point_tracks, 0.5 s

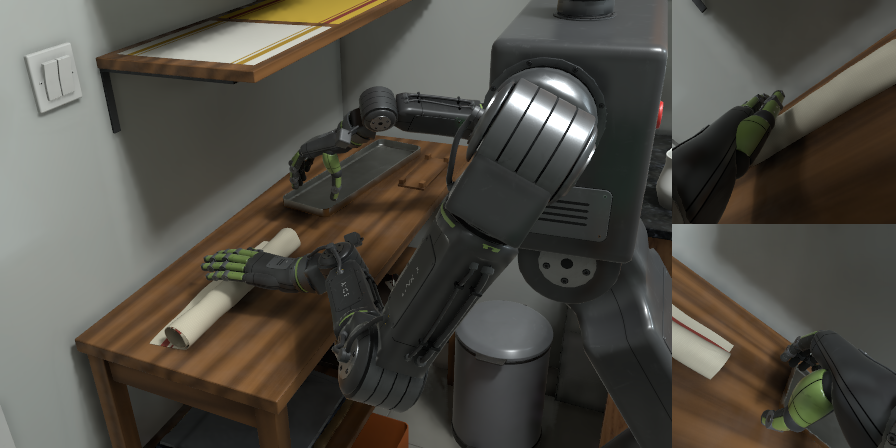R -42 -72 1389, -10 84 53, -89 -32 33, 68, tips 15 5 125, 21 88 126, 4 88 125, -12 89 122, -27 91 108. L -143 130 1233, -39 66 64, 81 58 -11, 29, tips 55 -104 75, 27 -143 97, 4 -153 102, -18 -145 98, -40 -123 85. Base. Camera 680, -5 -88 -46
0: (319.3, 132.7, 1.325)
1: (333.6, 193.9, 1.374)
2: (295.0, 180.7, 1.403)
3: (0.015, 0.005, 0.125)
4: (0.021, 0.088, 0.126)
5: (0.004, 0.088, 0.125)
6: (-0.012, 0.089, 0.122)
7: (-0.027, 0.091, 0.108)
10: (277.5, 253.3, 1.156)
11: (265.8, 304.5, 1.230)
12: (243.8, 288.2, 1.236)
13: (0.055, -0.104, 0.075)
14: (0.027, -0.143, 0.097)
15: (0.004, -0.153, 0.102)
16: (-0.018, -0.145, 0.098)
17: (-0.040, -0.123, 0.085)
base: (0.000, 0.000, 0.000)

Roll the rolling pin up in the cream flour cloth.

0: (319.1, 132.8, 1.325)
1: (333.4, 193.9, 1.374)
2: (294.9, 180.7, 1.404)
10: (298.7, 259.4, 1.142)
11: (285.7, 311.0, 1.215)
12: (263.1, 294.3, 1.221)
13: (0.055, -0.104, 0.074)
16: (-0.017, -0.144, 0.098)
